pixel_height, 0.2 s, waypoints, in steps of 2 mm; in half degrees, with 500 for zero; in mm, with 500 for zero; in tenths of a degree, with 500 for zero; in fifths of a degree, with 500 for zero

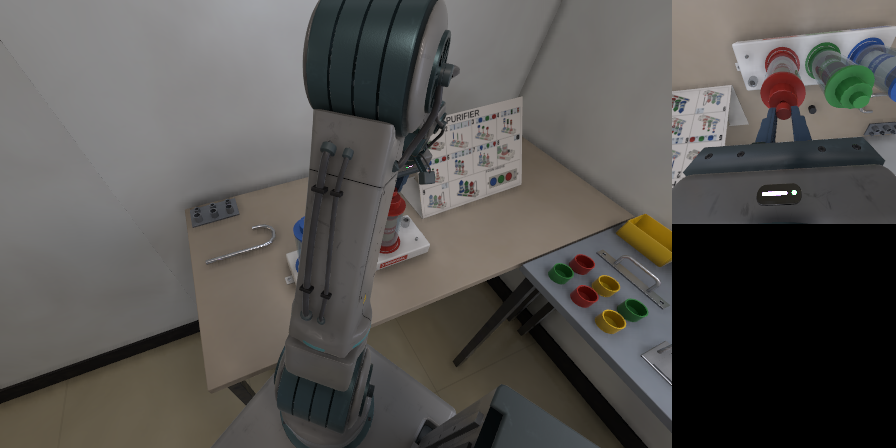R 139 515 564, -8 98 19, -93 0 -38, 20. Base. Head -52 49. Camera 1609, 0 75 66, 100 0 0

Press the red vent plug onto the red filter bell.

R392189544500500500480 B500500500 E500500
